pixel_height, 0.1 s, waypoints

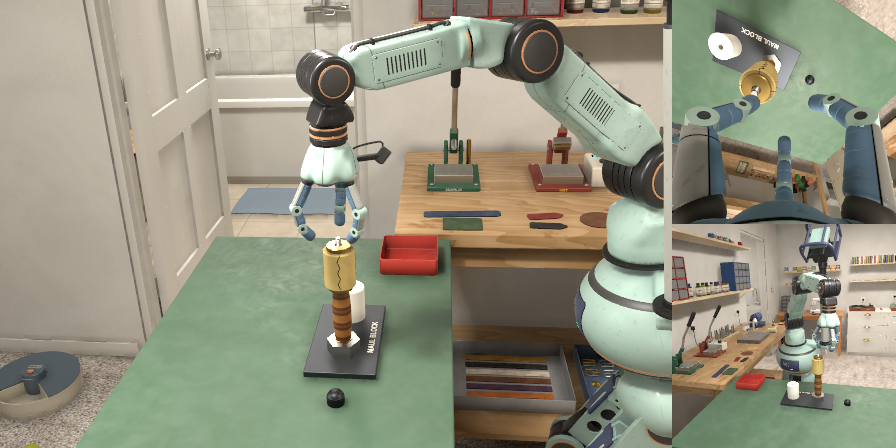R -28 492 1089, 0 100 1, -25 1 -97, 63, tips 0 -39 147, 34 20 147, -34 20 146. Base. Camera 765, -2 41 91, 100 5 0

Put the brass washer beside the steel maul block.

R336222268500502500501t500499500i500500500m499501500 B500501500
